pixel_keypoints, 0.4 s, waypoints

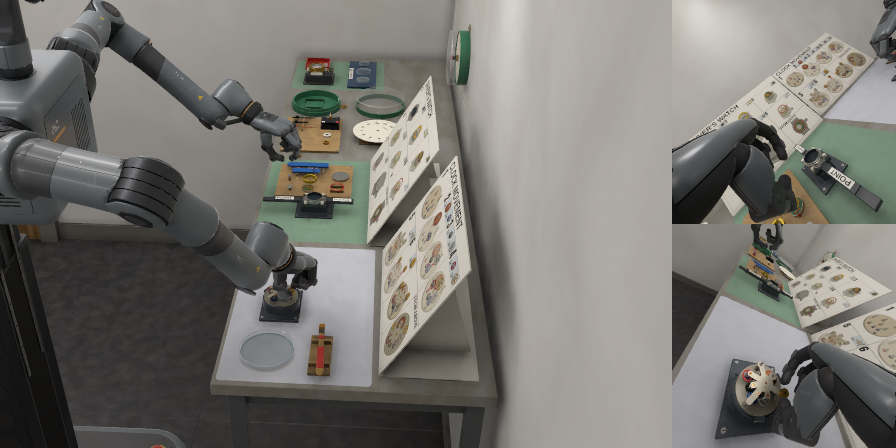R -90 147 1681, 0 84 54, 53 -46 71, 8, tips 17 29 107, 25 63 109, 6 44 74, -13 40 66. L -120 -162 2031, 34 86 39, -86 12 50, 9, tips 17 -28 107, 26 -64 109, 6 -43 74, -13 -40 66. Base. Camera 1092, 1 -84 -55

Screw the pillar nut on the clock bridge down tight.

R456532500457609498457594503t500500500i500501500m500500500r500500500 L435340500446406501458402499t500500500i500501500m500500499r500500500 B500500500
